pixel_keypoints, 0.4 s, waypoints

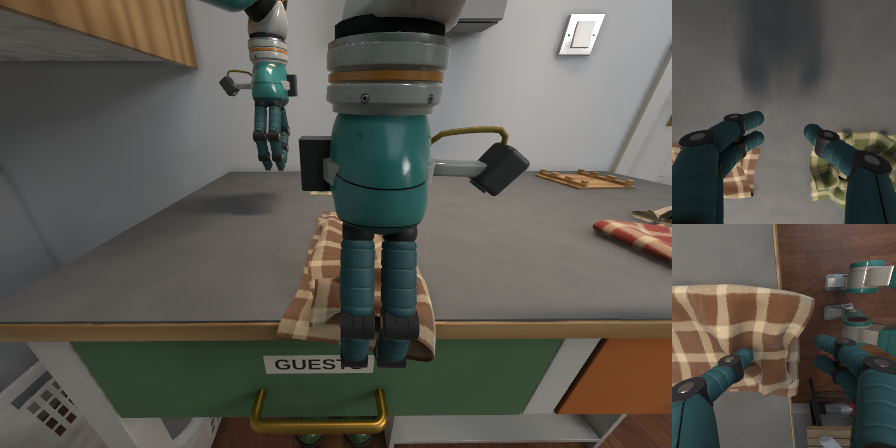R 24 66 202, -1 88 48, -3 47 -88, 63, tips 0 -41 146, 12 39 147, -12 39 146. L -107 -124 448, 0 91 42, 6 -42 90, 40, tips 0 29 145, 12 -28 147, -12 -28 147. Base. Head 0 25. Camera 345, 0 -91 -42

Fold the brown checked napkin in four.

R546417359524555490534699500t500496500i500503500m500503500 L435290500446396506437404494t500500500i500500501m500500500
